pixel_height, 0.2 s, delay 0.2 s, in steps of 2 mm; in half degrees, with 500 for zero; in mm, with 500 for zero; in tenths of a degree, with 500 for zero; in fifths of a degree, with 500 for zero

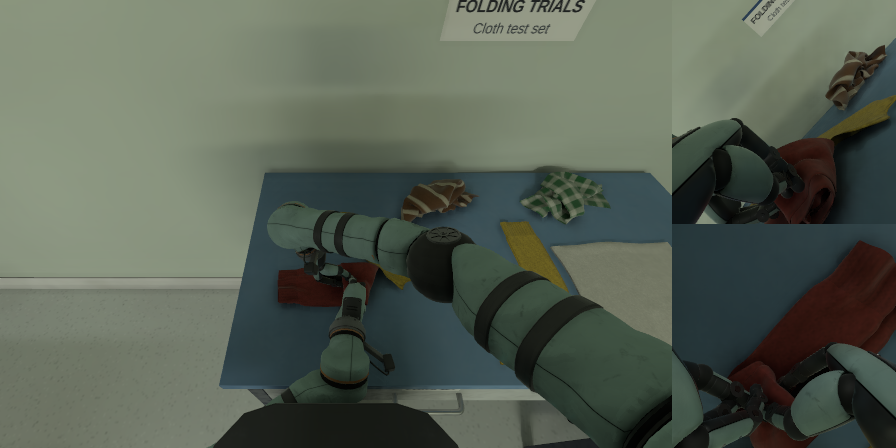R 30 607 329, 89 45 -9, -45 89 5, 6, tips 16 31 104, 18 52 107, 3 47 104. L 45 608 304, 6 79 61, -8 61 -78, 0, tips 11 -45 101, 17 -33 102, 3 -38 105. Base. Head 0 48. Camera 1444, 0 78 63, 100 0 0

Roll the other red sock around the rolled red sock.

R344278421500500503523t496489500i500510497m501511501 L356290417500500500501t507473481i497518488m502513492 B500500500
